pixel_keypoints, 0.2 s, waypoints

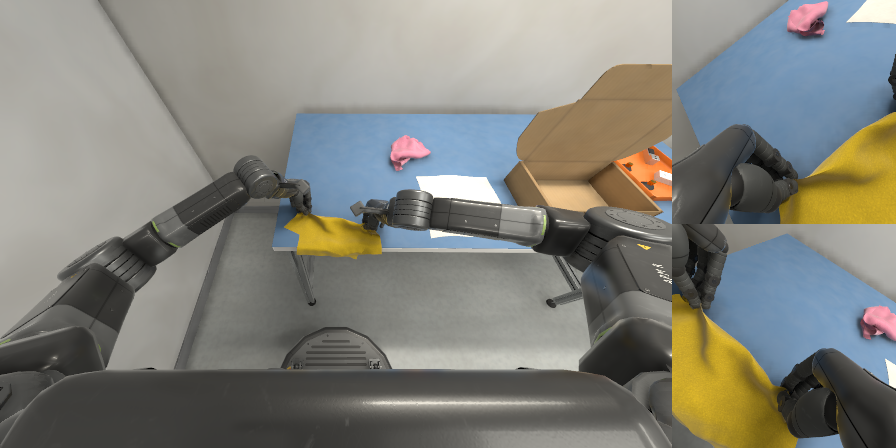R 89 15 646, -19 63 75, -7 -77 63, 0, tips 18 56 116, 18 64 126, 3 54 124, -12 53 122, -28 55 109. L -92 -42 680, 15 67 72, -37 72 -59, 0, tips 17 -42 124, 22 -53 127, 5 -46 124, -13 -47 122, -27 -49 109. Base. Head 0 54. Camera 1373, 0 -55 -84

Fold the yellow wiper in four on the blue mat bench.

R544462500t497480507i502497499m501509501r500511500l500510500 L458430500466483496471474504t498505499i499494499m499488500r500485500l499485501 B500500500 E500499
